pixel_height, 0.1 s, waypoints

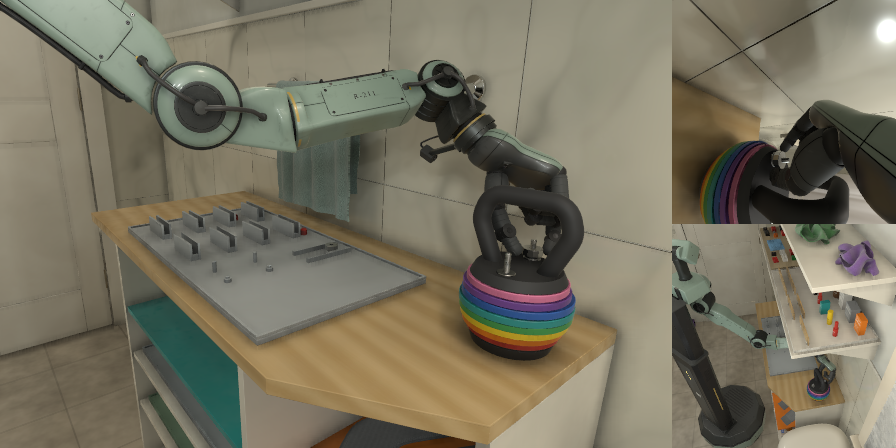R 279 210 611, 5 85 -53, 100 0 9, 16, tips 19 31 148, 20 81 150, 8 52 87, -13 48 78. Base. Camera 345, 0 29 96, 100 -1 0

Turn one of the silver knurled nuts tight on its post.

R530243134500500500494t500504500i500495500m500500502r500500501 B500500500
